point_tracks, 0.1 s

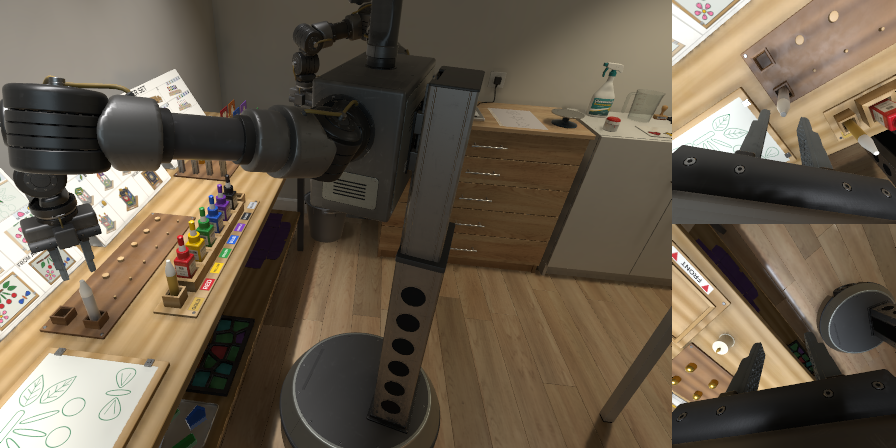R -112 -367 1479, -5 84 54, 86 31 -40, 50. L -500 87 786, -5 84 54, 78 -31 55, 35. Base. Camera 668, 5 -84 -54
0: (304.5, 88.8, 1.414)
1: (296.2, 120.3, 1.493)
2: (312.2, 124.4, 1.465)
10: (57.0, 214.9, 0.721)
11: (92.3, 262.6, 0.801)
12: (60.3, 273.0, 0.771)
base: (0.000, 0.000, 0.000)

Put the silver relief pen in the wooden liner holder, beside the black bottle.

0: (304.4, 88.8, 1.414)
1: (296.1, 120.3, 1.493)
2: (312.2, 124.4, 1.465)
10: (61.3, 227.3, 0.734)
11: (95.7, 273.0, 0.814)
12: (64.3, 283.7, 0.784)
